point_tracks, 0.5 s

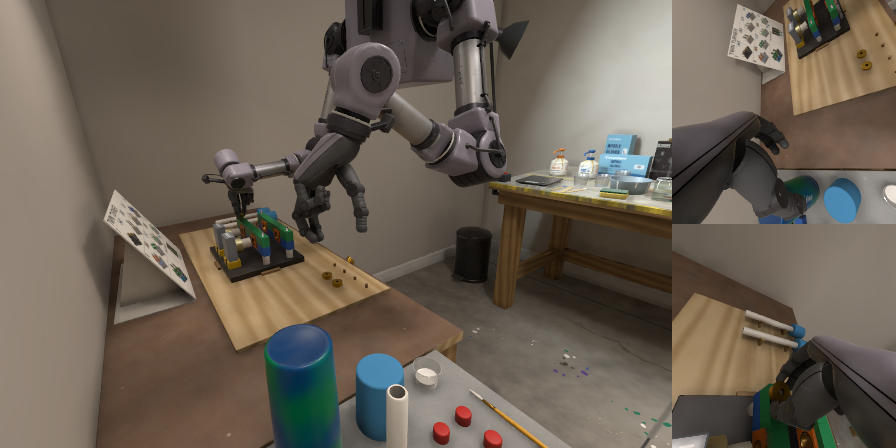R -351 -37 1176, 4 95 32, -4 -32 95, 22, tips 14 28 124, 22 66 125, 5 65 125, -12 43 55, -28 40 50. L 2 8 498, 21 98 -3, 85 -20 -48, 65, tips 15 -7 125, 24 -86 125, 5 -87 125, -11 -40 66, -27 -37 60. Base. Camera 466, -5 -95 -32
0: (234.0, 180.2, 1.138)
1: (237.3, 214.5, 1.156)
2: (240.1, 211.2, 1.196)
3: (0.014, 0.028, 0.124)
4: (0.022, 0.066, 0.125)
5: (0.005, 0.065, 0.125)
6: (-0.012, 0.043, 0.055)
7: (-0.028, 0.040, 0.050)
10: (319.6, 152.4, 0.501)
11: (360.7, 222.4, 0.478)
12: (313.6, 233.0, 0.519)
13: (0.015, -0.007, 0.125)
14: (0.024, -0.086, 0.125)
15: (0.005, -0.087, 0.125)
16: (-0.011, -0.040, 0.066)
17: (-0.027, -0.037, 0.060)
base: (0.000, 0.000, 0.000)

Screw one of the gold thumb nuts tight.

0: (233.6, 180.5, 1.138)
1: (238.9, 214.8, 1.155)
2: (238.4, 211.3, 1.199)
3: (0.015, 0.024, 0.125)
4: (0.022, 0.070, 0.125)
5: (0.005, 0.069, 0.125)
6: (-0.012, 0.044, 0.055)
7: (-0.027, 0.040, 0.051)
10: (319.7, 152.5, 0.501)
11: (360.8, 222.6, 0.477)
12: (313.8, 233.2, 0.518)
13: (0.015, -0.007, 0.124)
14: (0.024, -0.086, 0.126)
15: (0.005, -0.088, 0.125)
16: (-0.011, -0.040, 0.065)
